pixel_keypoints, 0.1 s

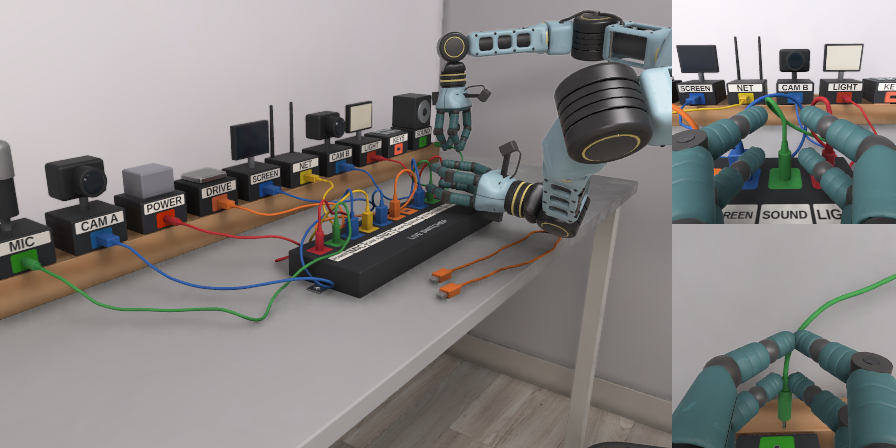R 277 -186 1485, 7 97 25, -63 24 -74, 0, tips 18 2 129, 19 13 131, -19 10 129, -19 -8 129. L 189 -85 1130, -78 -29 55, 61 -23 75, 22, tips 19 19 131, 19 -20 131, -19 -23 132, -19 20 131. Base. Camera 369, 0 -95 -32

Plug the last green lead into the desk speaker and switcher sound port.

R614303505618379506614380505t500506496i500492497m500483492r500517491 L682454482624425482613430485t500500500i500501500m500503500r500500500 B500500500
